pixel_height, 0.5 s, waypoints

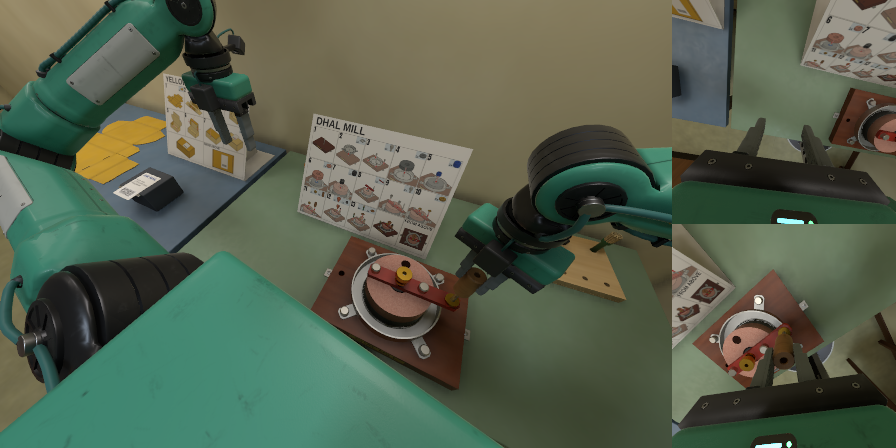R 226 339 168, 0 100 0, 59 0 -80, 27. L -206 247 438, 0 100 0, 91 0 -41, 53. Base. Camera 547, 0 76 64, 100 0 0

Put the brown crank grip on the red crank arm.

R464286178500500500473 L237140300 B500500500
